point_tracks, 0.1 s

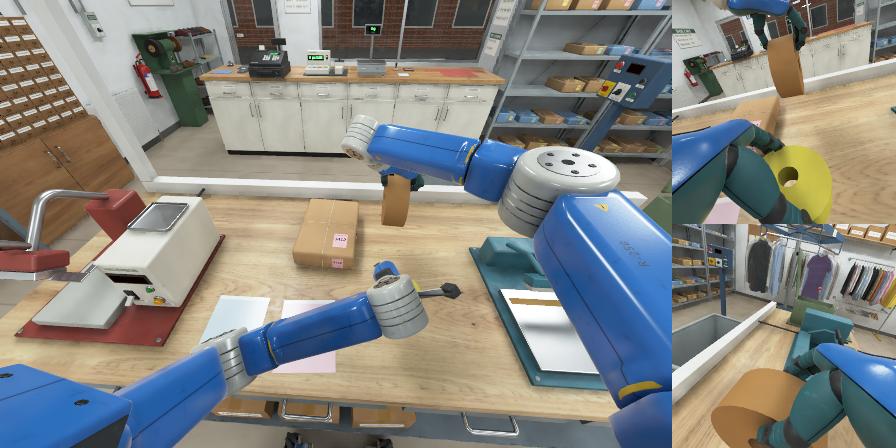R 174 -112 675, 7 34 94, 99 11 -12, 54, tips 15 12 125, 21 80 125, 5 81 125. L 145 156 559, 40 58 71, 32 63 -70, 94, tips 15 9 124, 22 -102 125, 4 -99 126. Base. Head 3 42. Camera 645, 0 -74 -67
0: (405.7, 157.5, 0.563)
1: (383.9, 181.8, 0.680)
2: (410.6, 184.1, 0.671)
3: (0.015, 0.012, 0.125)
4: (0.021, 0.080, 0.125)
5: (0.005, 0.081, 0.125)
10: (384.2, 267.2, 0.474)
11: (410.9, 312.4, 0.519)
12: (385.9, 271.3, 0.599)
13: (0.015, 0.009, 0.124)
14: (0.022, -0.102, 0.125)
15: (0.004, -0.099, 0.126)
base: (0.000, 0.000, 0.000)
head: (0.052, 0.732)

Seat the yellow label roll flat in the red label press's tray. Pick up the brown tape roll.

0: (412.9, 150.5, 0.546)
1: (391.6, 177.0, 0.662)
2: (413.5, 178.7, 0.656)
3: (0.021, 0.052, 0.114)
4: (0.020, 0.054, 0.120)
5: (0.004, 0.066, 0.122)
10: (373.6, 263.1, 0.473)
11: (399.3, 305.1, 0.525)
12: (378.6, 270.0, 0.593)
13: (0.018, -0.036, 0.125)
14: (0.020, -0.077, 0.129)
15: (0.004, -0.084, 0.125)
